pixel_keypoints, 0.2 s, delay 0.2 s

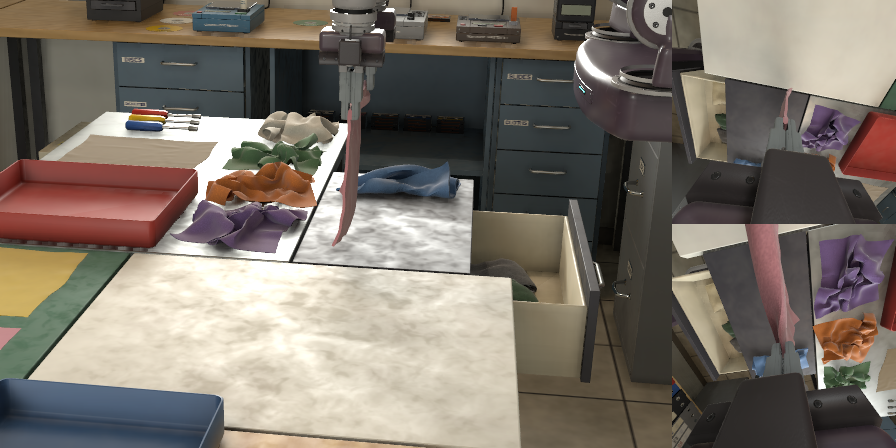R 50 -243 1815, -1 94 34, -99 -5 11, 6. L 22 -173 1620, -2 94 34, -99 -6 11, 4. Base. Camera 1456, 2 -94 -34

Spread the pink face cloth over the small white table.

R530182497537289497519287498 L515213497507331497519331498 B501585500
